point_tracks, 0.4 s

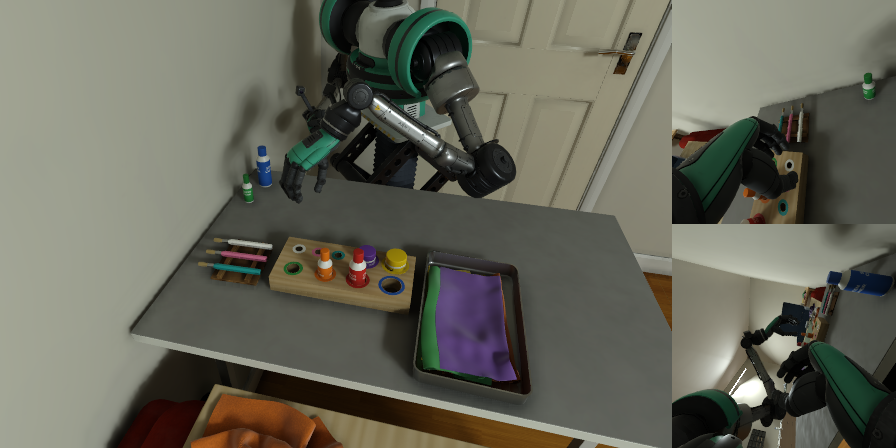R 2 -293 1130, 70 -5 -71, -54 61 -57, 18, tips 15 30 125, 21 63 125, 4 63 125, -13 63 121, -28 66 110. L -63 -73 874, 0 80 61, 93 -22 29, 34, tips 15 -22 124, 21 -71 125, 4 -71 125, -13 -72 122, -27 -73 109. Base. Camera 630, 1 -79 -61
0: (306.8, 124.5, 1.216)
1: (339.3, 111.8, 1.141)
2: (331.7, 118.4, 1.120)
3: (0.015, 0.030, 0.125)
4: (0.021, 0.063, 0.125)
5: (0.004, 0.063, 0.125)
6: (-0.013, 0.063, 0.121)
7: (-0.028, 0.066, 0.110)
10: (302.5, 135.4, 0.801)
11: (317.4, 185.7, 0.882)
12: (292.7, 190.7, 0.866)
13: (0.015, -0.022, 0.124)
14: (0.021, -0.071, 0.125)
15: (0.004, -0.071, 0.125)
16: (-0.013, -0.072, 0.122)
17: (-0.027, -0.073, 0.109)
base: (0.000, 0.000, 0.000)

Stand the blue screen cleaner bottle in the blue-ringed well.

0: (306.7, 124.6, 1.216)
1: (339.3, 111.9, 1.141)
2: (331.7, 118.4, 1.120)
4: (0.021, 0.064, 0.125)
7: (-0.028, 0.065, 0.109)
10: (282.5, 121.1, 0.853)
11: (298.4, 170.2, 0.933)
12: (274.3, 173.5, 0.921)
14: (0.021, -0.071, 0.126)
15: (0.004, -0.072, 0.125)
